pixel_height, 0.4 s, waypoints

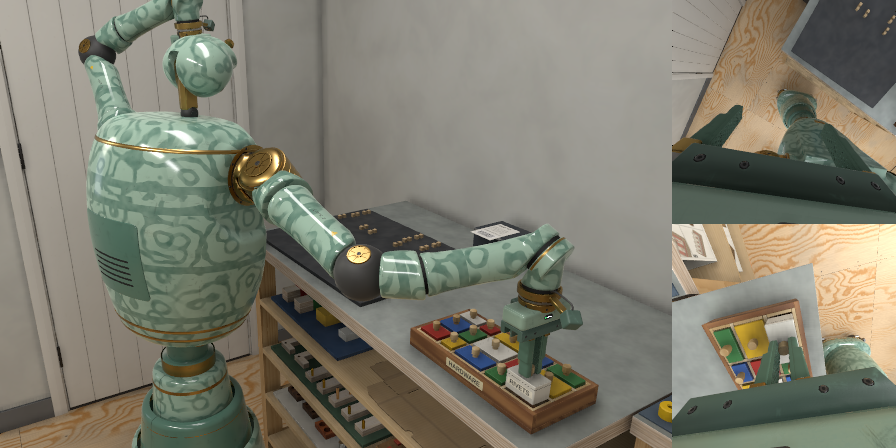R 324 584 881, -1 100 -2, -87 -2 -50, 14. L -364 195 1622, 6 100 7, 78 0 -63, 110. Base. Camera 680, 0 34 94, 100 1 0

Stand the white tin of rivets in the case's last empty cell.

R529371086500500500486 L197081485 B500500500
